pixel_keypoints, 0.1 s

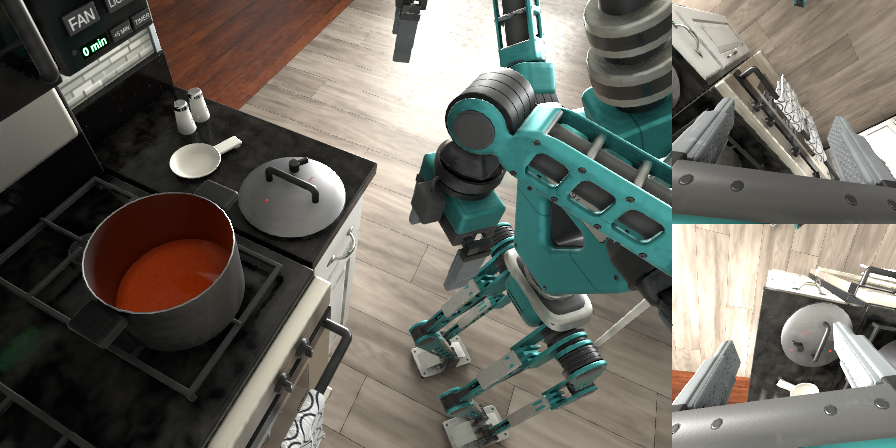R 116 -325 781, -7 67 74, -8 74 -67, 94. L 129 28 556, -4 61 79, 31 76 -57, 94. Camera 1664, 4 -61 -79

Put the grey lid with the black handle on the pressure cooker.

R573127538564205529553242530 L625434500
